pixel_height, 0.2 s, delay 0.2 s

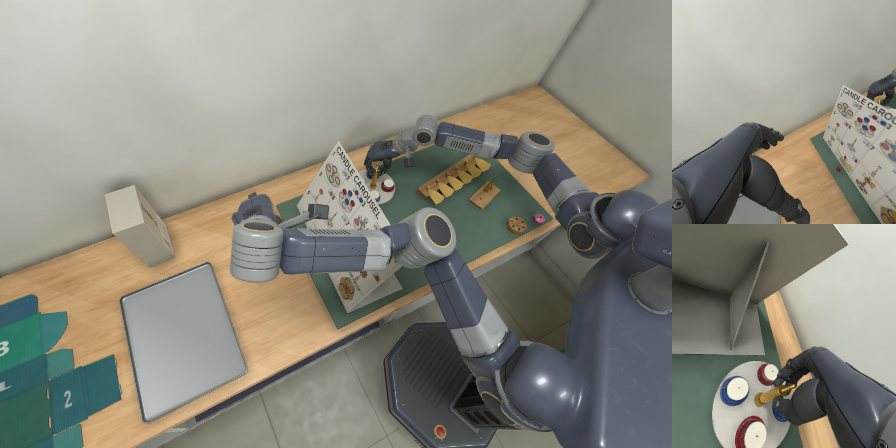R 173 887 738, 0 100 0, -97 0 23, 8, tips 14 34 124, 24 57 125, 6 55 124, -10 43 56, -22 41 51. L -100 593 342, 14 97 18, 45 10 -89, 96, tips 15 12 123, 21 -106 124, 4 -106 125, -13 -107 122, -28 -104 102. Base. Camera 981, 3 86 51, 100 -4 0

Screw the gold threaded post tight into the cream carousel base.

R375172094500534500492t504514496i498491497m500498499r499500501l500500500 L274227388 B500500500
